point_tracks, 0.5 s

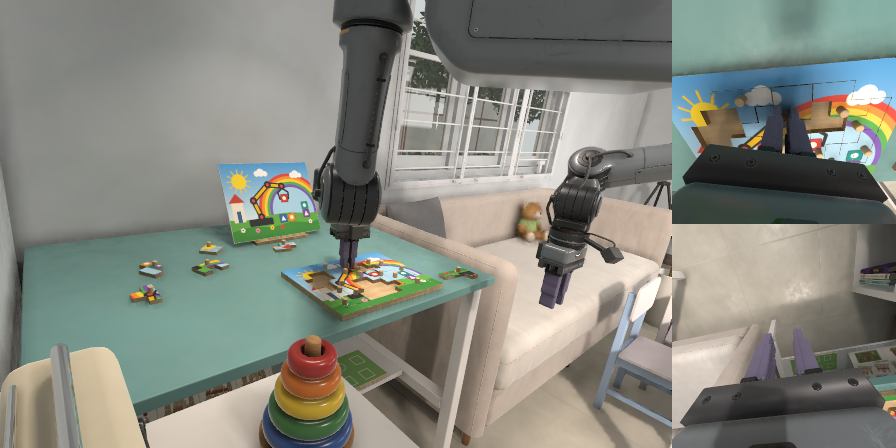R 455 158 804, -8 96 28, -80 10 -59, 28. L 30 102 1016, -8 96 27, 92 -3 38, 11. Base. Camera 408, 8 -96 -27
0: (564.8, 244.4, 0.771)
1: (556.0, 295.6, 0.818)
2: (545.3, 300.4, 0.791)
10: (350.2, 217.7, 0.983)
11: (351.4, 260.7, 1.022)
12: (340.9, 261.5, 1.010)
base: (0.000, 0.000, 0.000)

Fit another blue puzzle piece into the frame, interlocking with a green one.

10: (350.1, 218.2, 0.984)
11: (354.3, 260.8, 1.025)
12: (338.0, 262.2, 1.007)
